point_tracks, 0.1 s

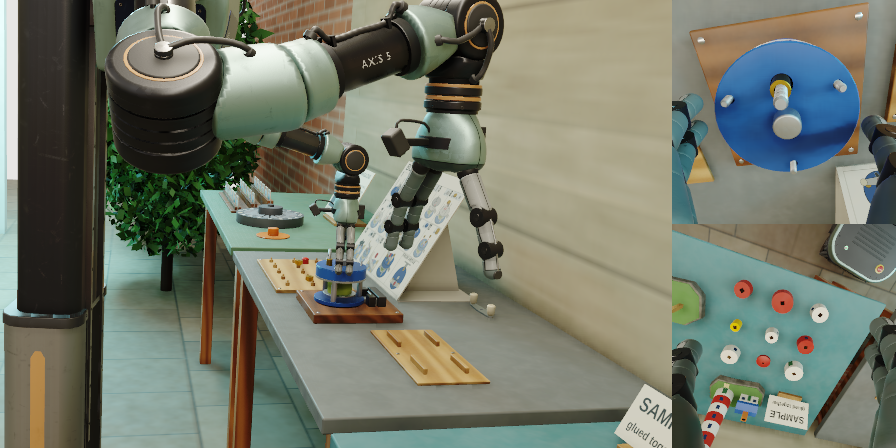R 114 28 860, -5 98 18, -57 -17 81, 126, tips 0 -75 146, 12 74 147, -12 74 147. L 14 85 1819, -7 98 17, -5 -18 98, 125, tips 0 72 145, 12 -70 147, -12 -70 147. Base. Camera 519, 7 -98 -18
0: (449.0, 137.1, 0.839)
1: (490.2, 263.1, 0.802)
2: (398.4, 236.0, 0.919)
3: (0.000, -0.075, 0.146)
4: (0.012, 0.074, 0.147)
5: (-0.012, 0.074, 0.147)
10: (345.0, 208.3, 1.799)
11: (339.2, 253.4, 1.890)
12: (343.1, 267.5, 1.748)
13: (0.000, 0.072, 0.145)
14: (0.012, -0.070, 0.147)
15: (-0.012, -0.070, 0.147)
base: (0.000, 0.000, 0.000)

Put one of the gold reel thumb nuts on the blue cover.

0: (448.7, 137.0, 0.839)
1: (490.0, 263.0, 0.801)
2: (398.1, 236.0, 0.919)
10: (345.9, 193.2, 1.794)
11: (340.4, 240.1, 1.875)
12: (343.8, 251.1, 1.754)
13: (0.000, 0.059, 0.146)
14: (0.012, -0.058, 0.147)
15: (-0.012, -0.059, 0.147)
